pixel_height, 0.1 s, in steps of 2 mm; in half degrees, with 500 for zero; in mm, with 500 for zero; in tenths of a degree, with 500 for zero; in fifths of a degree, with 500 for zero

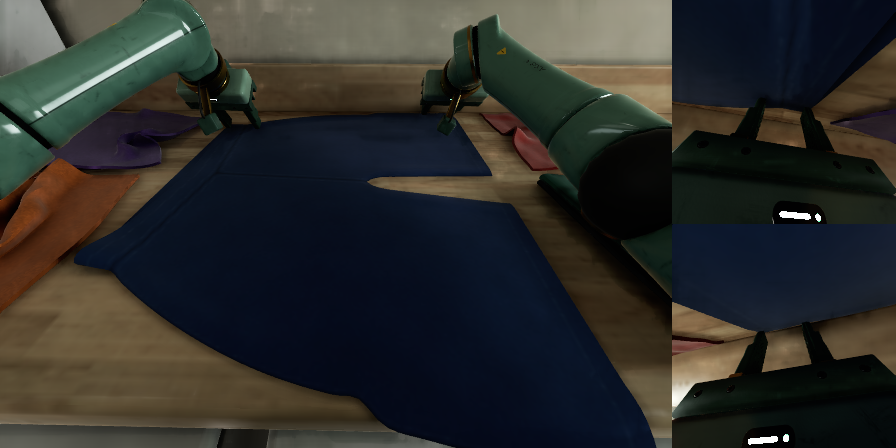R 228 202 635, 9 63 77, -99 1 11, 50. L -189 201 558, 7 76 64, -99 0 11, 50. Base. Head 0 40. Camera 1129, 0 64 77, 100 0 0

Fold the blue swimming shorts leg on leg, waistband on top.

R438110462499500500501 L241122462500500500500 B500500500
